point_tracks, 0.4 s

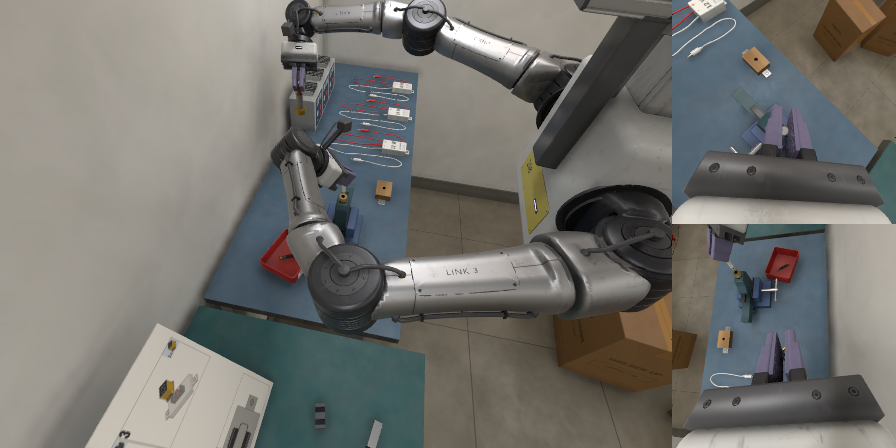R -104 -386 847, -5 100 6, -100 -5 0, 7. L 25 -117 756, 64 18 75, 44 71 -55, 9. Base. Camera 735, 3 -62 -78
0: (299.6, 39.2, 0.841)
1: (302.6, 84.1, 0.847)
2: (292.7, 83.6, 0.847)
10: (311.2, 159.6, 0.666)
11: (347.9, 179.3, 0.748)
12: (342.6, 172.1, 0.764)
base: (0.000, 0.000, 0.000)

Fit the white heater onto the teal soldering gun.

0: (299.5, 38.9, 0.841)
1: (301.3, 83.7, 0.847)
2: (293.9, 83.3, 0.847)
10: (311.3, 161.6, 0.671)
11: (346.9, 180.0, 0.755)
12: (343.2, 174.8, 0.766)
